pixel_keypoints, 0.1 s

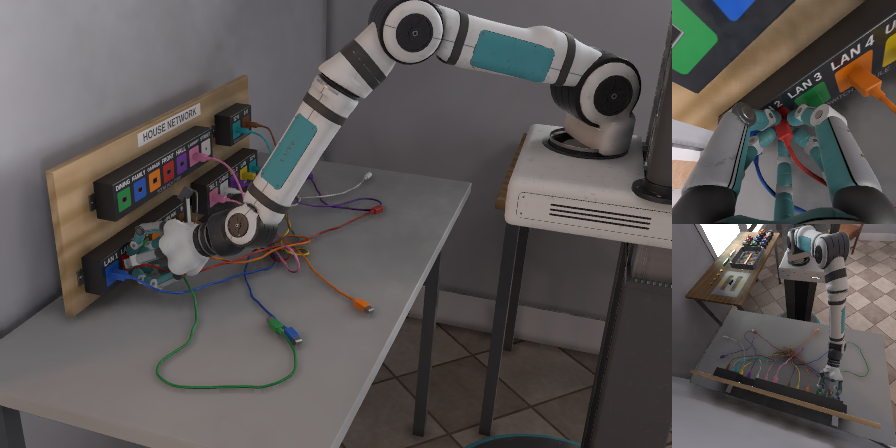R -357 68 1377, -86 26 44, 39 89 24, 23, tips 0 -20 146, 19 -6 146, 9 17 146, -11 16 146, -18 -5 145. Base. Camera 707, 3 -91 -41

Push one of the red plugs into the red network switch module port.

R357529497299533496313573498t500495501i503498501m508504501r495504501l496497501
